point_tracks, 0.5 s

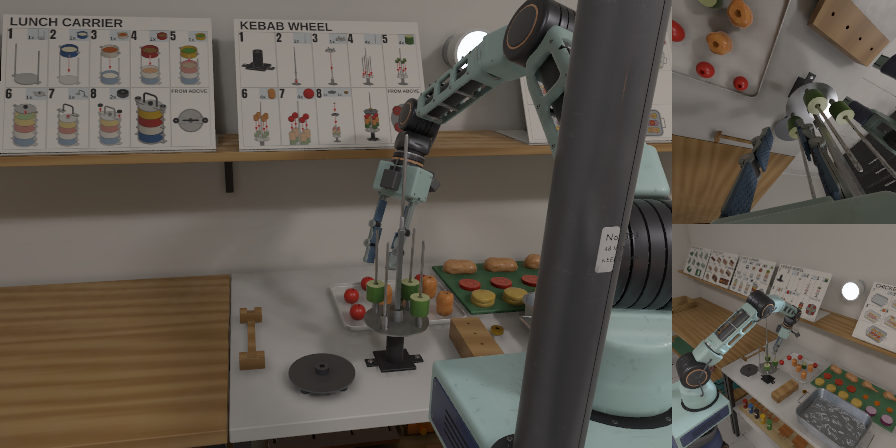R 91 62 1086, -27 96 2, 75 22 -62, 42. Base. Camera 603, 1 -95 -32
0: (397.1, 196.0, 1.084)
1: (368.5, 250.5, 1.105)
2: (393.6, 258.5, 1.067)
base: (0.000, 0.000, 0.000)

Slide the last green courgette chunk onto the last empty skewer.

0: (416.9, 201.9, 1.106)
1: (382.8, 248.4, 1.150)
2: (395.4, 259.3, 1.095)
